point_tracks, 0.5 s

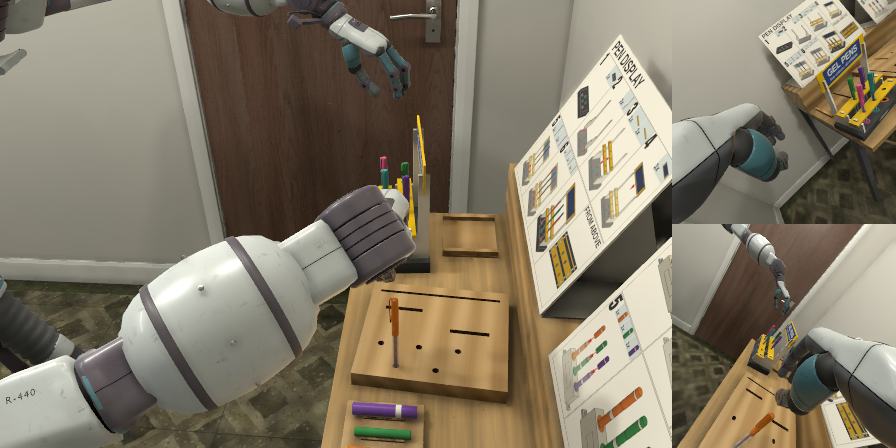R 73 53 928, 21 60 77, 16 -80 58, 20, tips 20 42 153, 30 84 156, 6 82 154. L 81 -292 1461, 18 84 51, -91 -6 41, 32, tips 23 -65 146, 30 -117 155, 6 -118 155. Base. Camera 769, -6 -83 -56
0: (372.9, 207.8, 0.835)
1: (385.2, 272.9, 0.916)
2: (388.5, 248.8, 0.940)
3: (0.020, 0.042, 0.153)
4: (0.030, 0.084, 0.156)
5: (0.006, 0.082, 0.154)
10: (363.3, 36.5, 1.400)
11: (360.8, 90.5, 1.472)
12: (382.9, 89.9, 1.450)
13: (0.023, -0.065, 0.146)
14: (0.030, -0.117, 0.155)
15: (0.006, -0.118, 0.155)
base: (0.000, 0.000, 0.000)

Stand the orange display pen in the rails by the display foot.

0: (374.5, 238.0, 0.818)
1: (386.6, 302.1, 0.899)
2: (390.3, 276.8, 0.923)
3: (0.020, 0.043, 0.153)
4: (0.030, 0.083, 0.156)
5: (0.006, 0.083, 0.155)
10: (363.4, 36.5, 1.400)
11: (360.9, 90.5, 1.472)
12: (383.1, 89.9, 1.451)
13: (0.023, -0.064, 0.147)
